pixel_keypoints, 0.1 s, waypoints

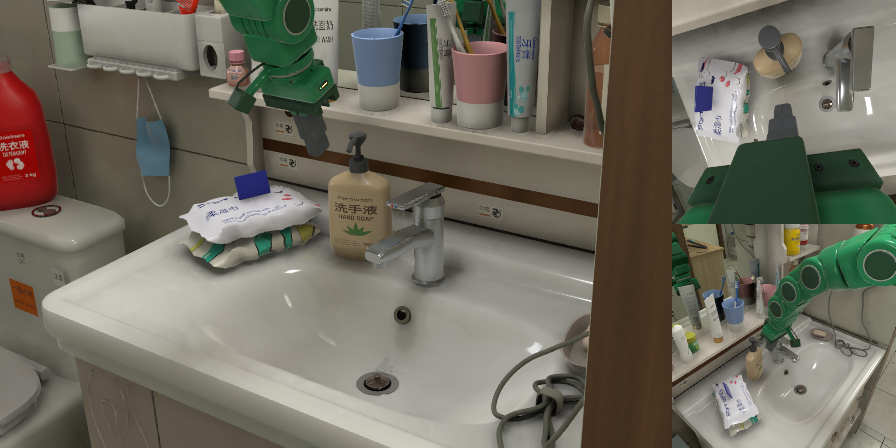R -26 -112 1300, 26 73 63, 78 22 -58, 0. Camera 1416, -4 -92 -40

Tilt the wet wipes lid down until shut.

R415263550431363549444367549
